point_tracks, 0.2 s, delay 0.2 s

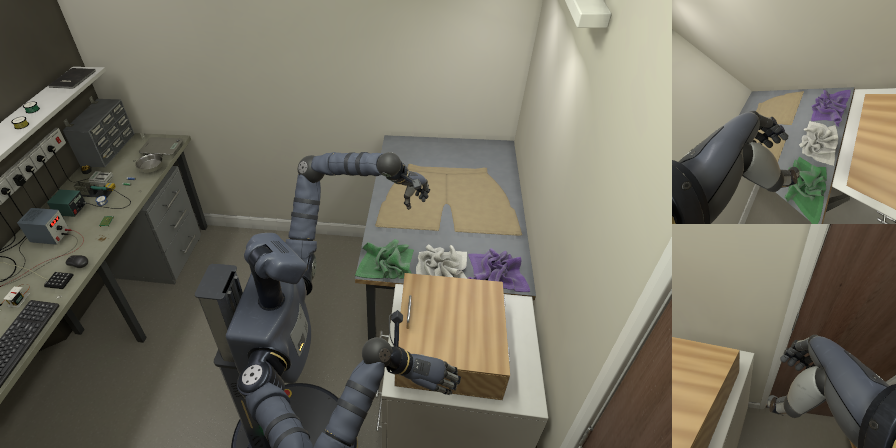R 269 389 1300, 38 44 81, 88 8 -46, 58, tips 15 11 125, 21 83 125, 4 85 125, -12 84 122, -28 85 109. L 264 -73 1654, 7 74 67, -79 45 -41, 48, tips 16 -18 124, 21 -79 125, 4 -83 125, -12 -81 122, -27 -83 110. Base. Camera 1517, -7 -74 -67
0: (427.3, 361.9, 1.203)
1: (423.5, 368.6, 1.318)
2: (452.7, 375.0, 1.282)
3: (0.015, 0.011, 0.125)
4: (0.021, 0.083, 0.125)
5: (0.004, 0.085, 0.125)
6: (-0.012, 0.084, 0.122)
7: (-0.028, 0.085, 0.109)
10: (415.9, 171.9, 1.574)
11: (407.0, 205.4, 1.640)
12: (421.8, 196.7, 1.668)
13: (0.016, -0.018, 0.124)
14: (0.021, -0.079, 0.125)
15: (0.004, -0.083, 0.125)
16: (-0.012, -0.081, 0.122)
17: (-0.027, -0.083, 0.110)
base: (0.000, 0.000, 0.000)

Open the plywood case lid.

0: (426.5, 372.0, 1.214)
1: (427.5, 369.7, 1.334)
2: (456.0, 372.6, 1.296)
3: (0.015, 0.010, 0.125)
4: (0.021, 0.082, 0.125)
5: (0.004, 0.083, 0.125)
7: (-0.027, 0.086, 0.110)
10: (415.3, 189.2, 1.560)
11: (404.7, 221.7, 1.629)
12: (422.9, 214.1, 1.651)
13: (0.015, -0.013, 0.124)
14: (0.021, -0.080, 0.125)
15: (0.004, -0.081, 0.125)
base: (0.000, 0.000, 0.001)
